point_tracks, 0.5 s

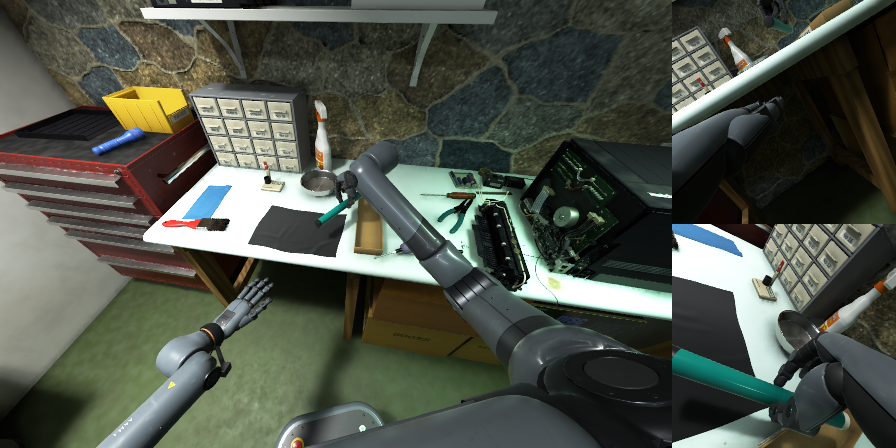R 32 -73 726, -1 70 71, -53 -61 59, 7, tips 16 30 123, 25 63 124, 6 45 64, -14 43 56. L -237 283 686, 28 41 87, -30 90 -33, 28, tips 57 -103 74, 33 -143 96, 6 -153 102, -22 -144 97. Base. Head -11 46. Camera 1356, 0 -70 -72
0: (346.6, 168.0, 0.641)
1: (347.2, 202.8, 0.718)
2: (342.5, 198.2, 0.734)
3: (0.016, 0.030, 0.123)
4: (0.025, 0.063, 0.124)
5: (0.006, 0.045, 0.064)
6: (-0.014, 0.043, 0.056)
10: (230.9, 312.7, 0.582)
11: (254.4, 323.4, 0.678)
12: (260.9, 307.2, 0.694)
13: (0.057, -0.103, 0.074)
14: (0.033, -0.143, 0.096)
15: (0.006, -0.153, 0.102)
16: (-0.022, -0.144, 0.097)
base: (0.000, 0.000, 0.000)
head: (-0.199, 0.798)

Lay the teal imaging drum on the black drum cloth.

0: (326.6, 171.4, 0.633)
1: (327.6, 205.8, 0.711)
2: (326.6, 201.8, 0.725)
3: (0.020, 0.044, 0.119)
4: (0.024, 0.050, 0.120)
6: (-0.013, 0.043, 0.056)
10: (230.7, 312.8, 0.582)
11: (254.3, 323.6, 0.678)
12: (260.9, 307.2, 0.694)
13: (0.058, -0.103, 0.074)
14: (0.033, -0.142, 0.097)
15: (0.006, -0.153, 0.101)
